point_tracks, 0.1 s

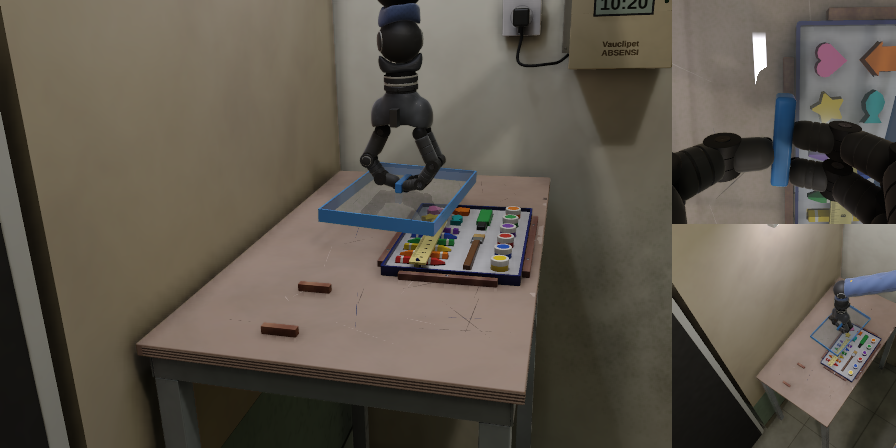R 124 -67 1288, 5 94 33, 93 8 -37, 8, tips 0 -17 158, 15 13 160, -15 13 160. Base. Camera 437, -5 -94 -32
0: (400.9, 121.9, 1.249)
1: (395.2, 186.1, 1.293)
2: (409.7, 187.0, 1.283)
3: (0.000, -0.017, 0.158)
4: (0.015, 0.013, 0.160)
5: (-0.015, 0.013, 0.160)
base: (0.000, 0.000, 0.000)

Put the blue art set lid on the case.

0: (419.6, 124.9, 1.218)
1: (415.5, 190.9, 1.260)
2: (426.4, 191.4, 1.253)
3: (0.000, -0.007, 0.151)
4: (0.015, 0.004, 0.156)
5: (-0.015, 0.003, 0.156)
